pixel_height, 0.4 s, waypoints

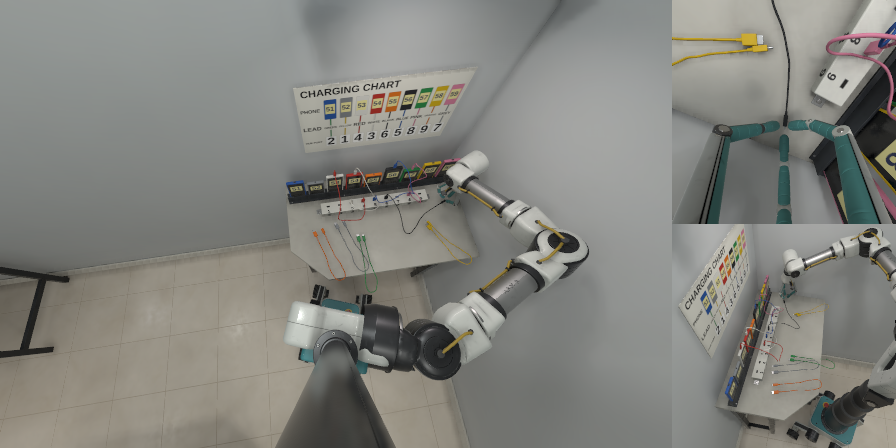R 493 1010 517, 12 99 8, -10 -7 99, 15, tips 0 -14 199, 12 7 199, -12 7 199. Base. Camera 1077, -1 93 36, 100 1 0

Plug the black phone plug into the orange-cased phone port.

R447194058501510500499t500501500i500500500m500500500 B500500500
